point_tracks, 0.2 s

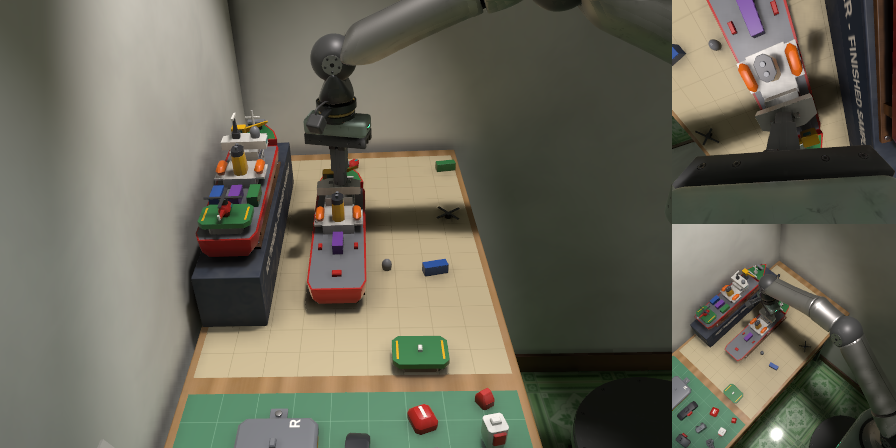R 8 -86 1097, 5 83 55, -95 -12 27, 0. Camera 649, -6 -83 -55
0: (336.0, 115.7, 1.031)
1: (344.6, 176.8, 1.094)
2: (334.2, 175.7, 1.100)

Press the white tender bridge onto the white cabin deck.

0: (336.1, 123.0, 1.039)
1: (344.9, 183.3, 1.102)
2: (334.6, 182.3, 1.108)
